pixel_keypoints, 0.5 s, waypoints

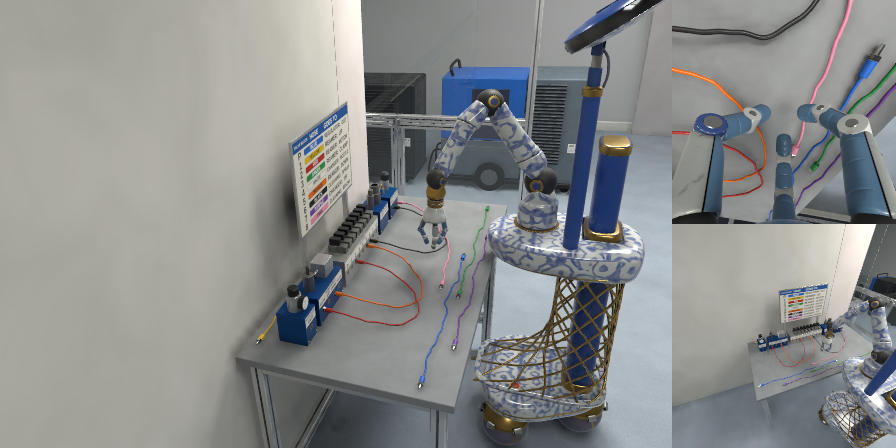R 366 68 2048, 2 91 41, 82 22 -53, 33, tips 0 -25 147, 21 12 146, -21 12 147. Base. Camera 1928, -7 -89 -45

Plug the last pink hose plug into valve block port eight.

R603512449594554451612557454t500500500i500500500m500500500 B500500500
